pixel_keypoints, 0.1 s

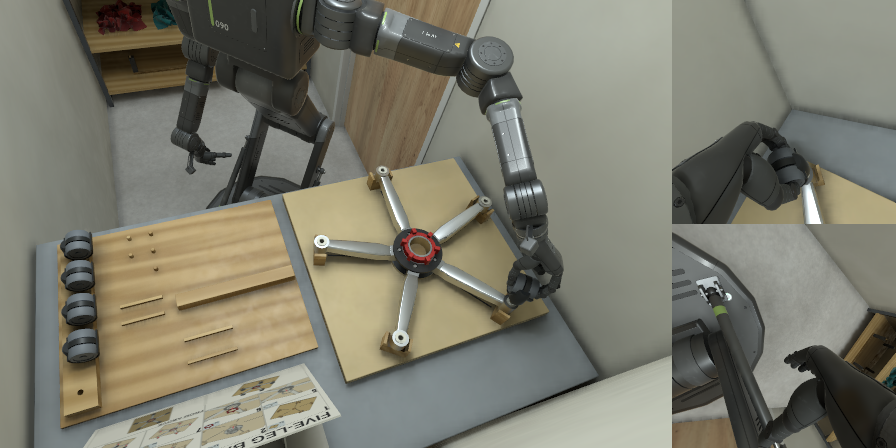R -446 -253 1644, 70 3 71, -71 13 69, 96, tips 15 -12 123, 21 106 124, 4 106 125, -12 107 122, -28 104 102. L 417 137 936, -21 70 68, -93 -36 8, 44, tips 15 -17 124, 24 -75 125, 7 -76 125, -10 -43 56, -22 -41 51. Base. Camera 1776, 11 -54 -84

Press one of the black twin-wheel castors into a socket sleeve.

R355394500393396500377406500t500500500i500500500m500500500r500500500l500500500 L715539506674587504696599505t503464489i498518495m499517495r500500500l500500500 B500500500
